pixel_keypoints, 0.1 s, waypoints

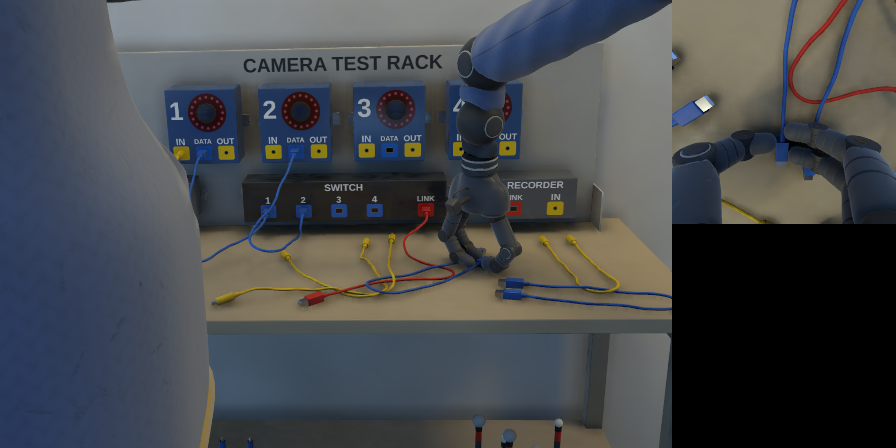R 250 72 1377, 7 90 43, -67 -27 69, 11, tips 0 -20 158, 15 9 159, -15 16 160. Camera 1294, -3 -95 -30

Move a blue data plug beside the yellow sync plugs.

R641469499648565500636558498t500502500i500500501m500500500
